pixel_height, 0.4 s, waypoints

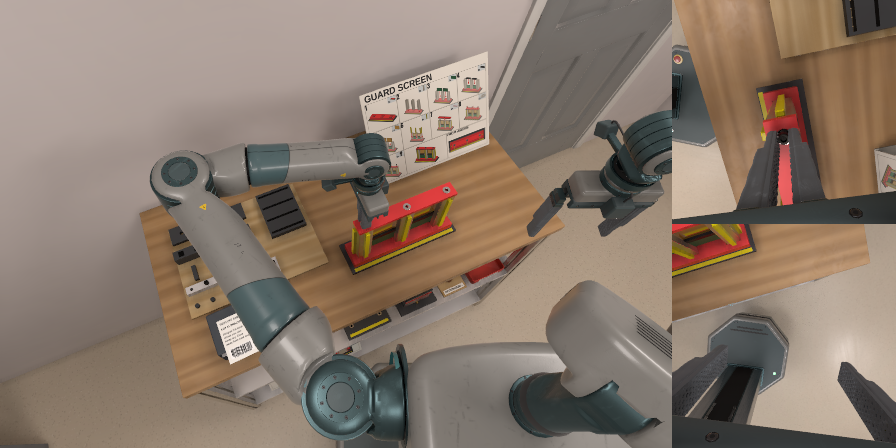R 435 706 352, 0 100 0, 100 0 -1, 128. L 46 874 466, 0 100 0, -35 0 94, 12. Base. Camera 1084, -3 89 46, 100 3 0

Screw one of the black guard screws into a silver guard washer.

R568228379500500500500 L364220210500500500510 B500500500
